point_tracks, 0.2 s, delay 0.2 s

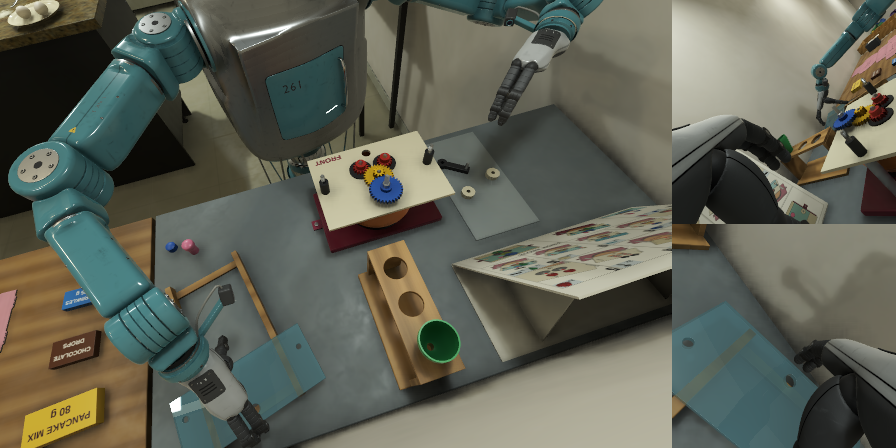R -159 273 515, 0 39 92, 52 79 -33, 96, tips 15 -32 111, 21 125 112, 4 125 113. L 303 -205 551, -21 80 56, 52 -40 76, 69, tips 15 -5 124, 24 -88 125, 6 -91 125. Base. Camera 603, -8 -49 -87
0: (216.1, 391.1, 0.405)
1: (228.2, 350.7, 0.535)
2: (256.7, 415.9, 0.496)
3: (0.015, -0.032, 0.111)
4: (0.021, 0.125, 0.112)
5: (0.004, 0.125, 0.113)
10: (539.5, 35.7, 0.483)
11: (503.0, 108.3, 0.585)
12: (497.8, 114.0, 0.518)
13: (0.015, -0.005, 0.124)
14: (0.024, -0.088, 0.125)
15: (0.006, -0.091, 0.125)
base: (0.000, 0.000, 0.000)

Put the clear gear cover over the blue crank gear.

0: (221.2, 388.1, 0.422)
1: (231.8, 349.8, 0.552)
2: (259.6, 412.7, 0.513)
3: (0.015, -0.031, 0.111)
5: (0.004, 0.126, 0.112)
10: (539.3, 35.4, 0.483)
11: (502.3, 108.7, 0.577)
12: (498.4, 113.0, 0.526)
13: (0.015, -0.016, 0.124)
14: (0.024, -0.077, 0.125)
15: (0.006, -0.079, 0.125)
